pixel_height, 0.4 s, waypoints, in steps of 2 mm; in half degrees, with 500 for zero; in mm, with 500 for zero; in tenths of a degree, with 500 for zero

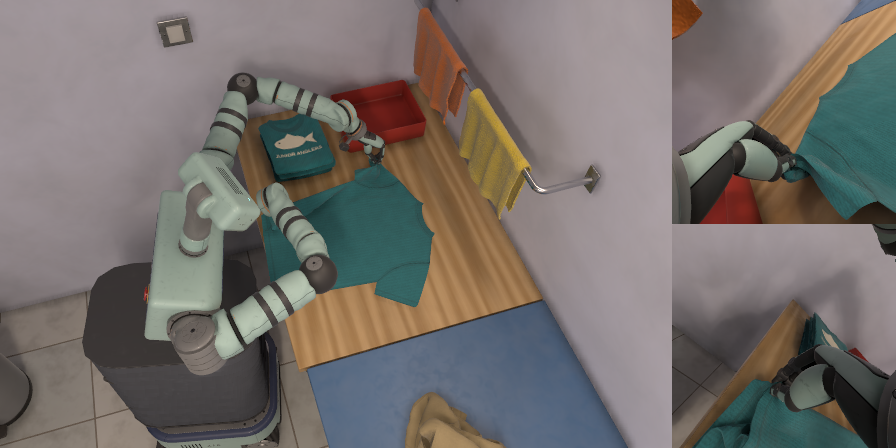R -197 1421 1048, 0 100 0, -16 0 99, 0, tips 16 38 102, 19 49 105, 6 44 104. L 112 1393 1219, 2 100 -8, -100 2 -8, 0, tips 18 -44 101, 18 -51 107, 4 -35 99. Base. Camera 2265, 0 82 57, 100 0 0

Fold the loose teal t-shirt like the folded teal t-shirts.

R271209422t503532477i496473485m498490495 L373159437501500500500t501471477i497532482m500502498 B500500500
